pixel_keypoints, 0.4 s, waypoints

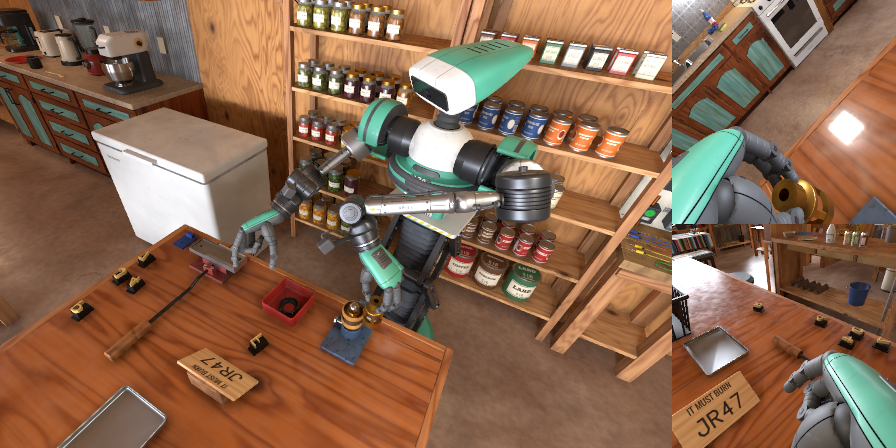R -197 93 798, -4 100 0, -100 -4 -3, 48, tips 15 3 125, 15 90 126, 7 43 74, -10 41 66, -21 40 59. L 90 175 749, -6 78 62, -74 -46 50, 20, tips 15 -29 124, 25 -63 125, 7 -65 125, -10 -43 56, -22 -42 51. Base. Camera 794, 6 -78 -62

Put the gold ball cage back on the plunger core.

R420482501434557501403555501t501500500i500500500m500500500r500500499l500500500 L547527521533584508545587531t502478492i497512496m499512495r500500500l500500500
